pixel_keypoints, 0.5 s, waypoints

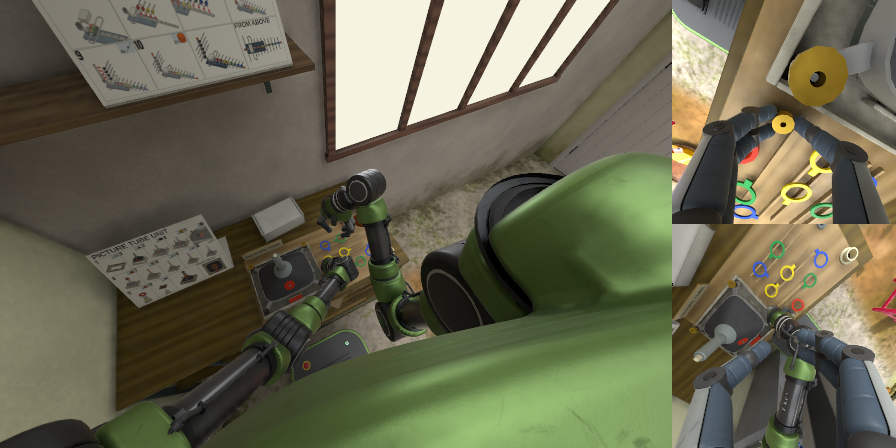R 2 20 722, 0 52 85, 99 15 -9, 29, tips 0 -24 145, 12 22 146, -12 23 146. L -18 239 1014, 0 52 86, -78 -53 32, 17, tips 0 18 146, 12 -17 147, -12 -16 147. Base. Camera 1820, 0 -52 -85

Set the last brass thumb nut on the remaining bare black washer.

R500476500491506501508510499t500500500i500500500m500500500 L494563500493575497496579503t500492497i500508498m500505498 B500500500
